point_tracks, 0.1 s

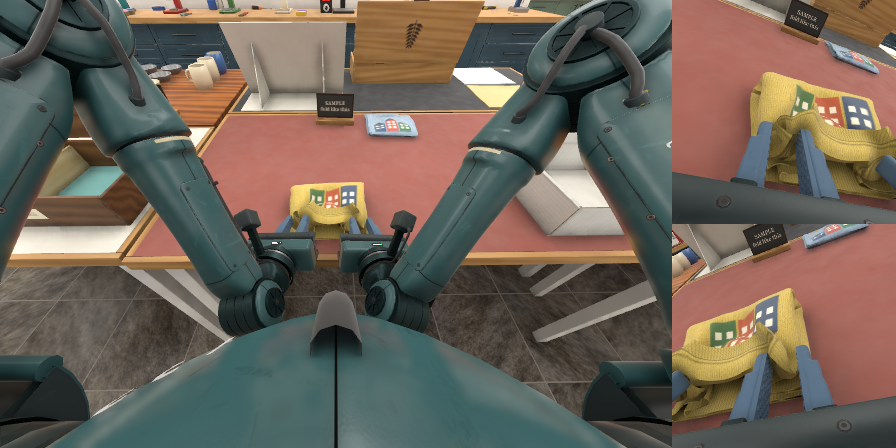R 51 0 455, -11 -50 86, 99 3 14, 24. L -79 -4 455, 11 -52 85, 99 -3 -15, 24. Base. Head 0 49. Camera 381, 0 -66 -75
0: (375.8, 261.4, 0.352)
1: (349.5, 222.9, 0.452)
2: (370.7, 223.5, 0.459)
10: (276.3, 259.6, 0.353)
11: (306.6, 220.7, 0.452)
12: (285.9, 221.2, 0.458)
base: (0.000, 0.000, 0.000)
head: (0.000, 0.851)

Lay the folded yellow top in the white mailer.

0: (376.5, 256.7, 0.344)
1: (349.6, 223.1, 0.449)
2: (370.9, 223.9, 0.455)
10: (274.6, 255.3, 0.346)
11: (306.4, 221.3, 0.449)
12: (285.6, 221.9, 0.456)
